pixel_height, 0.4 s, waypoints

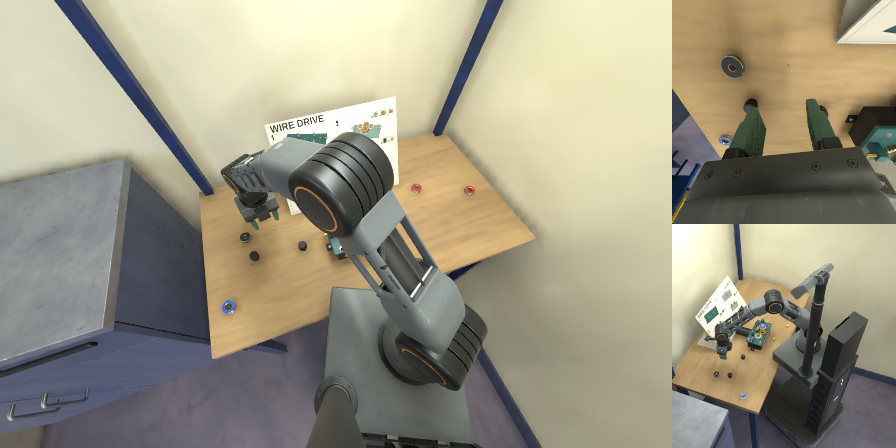R -210 598 370, 0 100 0, 86 0 51, 52. Base. Head 5 60. Camera 716, 0 86 51, 100 0 0

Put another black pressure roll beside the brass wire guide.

R239228070500471501500 B500500500
